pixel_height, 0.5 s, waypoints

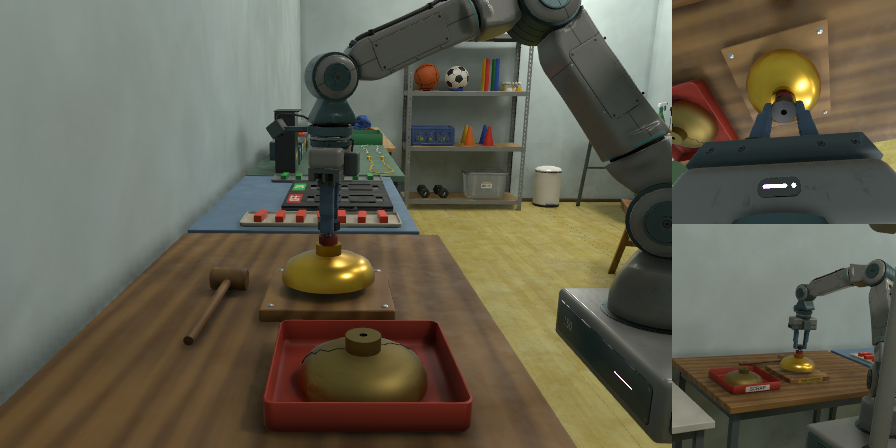R -10 210 897, -1 100 0, 15 0 99, 32. Camera 338, 0 23 97, 100 0 0

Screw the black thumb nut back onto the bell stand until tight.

R328223125499581500490
